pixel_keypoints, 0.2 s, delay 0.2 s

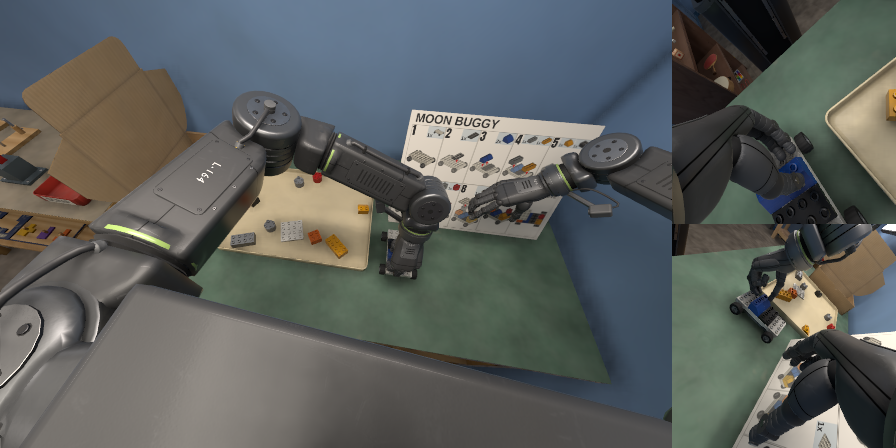R 374 -18 534, 1 52 86, -99 -10 7, 80, tips 13 -7 104, 18 85 106, 3 85 106, -11 86 102, -23 83 88. L 141 84 558, 1 20 98, 14 -97 20, 22, tips 13 -20 105, 20 -54 105, 5 -54 105, -8 -35 51, -18 -34 45. Camera 578, 0 -52 -86

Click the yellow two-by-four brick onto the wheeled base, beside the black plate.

R691437501678490500631484501t500500500i500501500m500500500r500500500l500502499 L572539468557534474556555476t500497500i500498500m500500500r500501504l500501504
